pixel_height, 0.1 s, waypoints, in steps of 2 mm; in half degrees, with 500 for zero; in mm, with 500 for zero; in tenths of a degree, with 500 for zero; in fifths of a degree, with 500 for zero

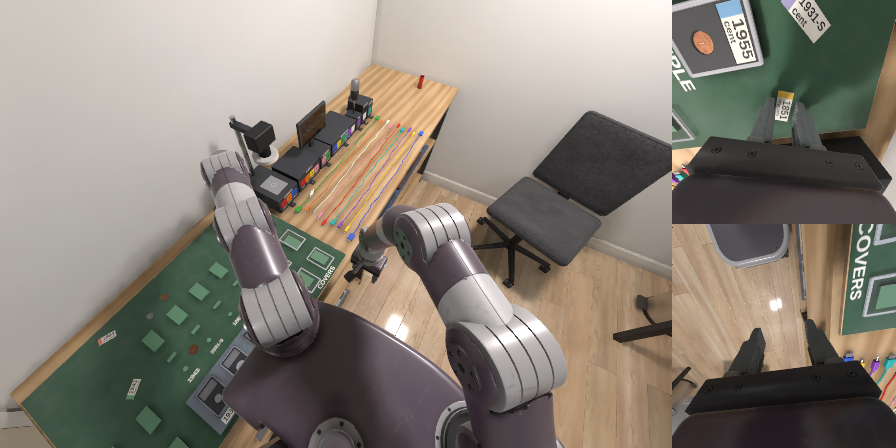R 96 788 335, 0 100 0, -86 0 52, 57. L -331 826 588, 1 100 -2, -62 2 79, 27. Base. Head 31 56. Camera 1656, 0 83 56, 100 0 0

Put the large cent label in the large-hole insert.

R364272434500501499500 L250216413499500499500 B500500500
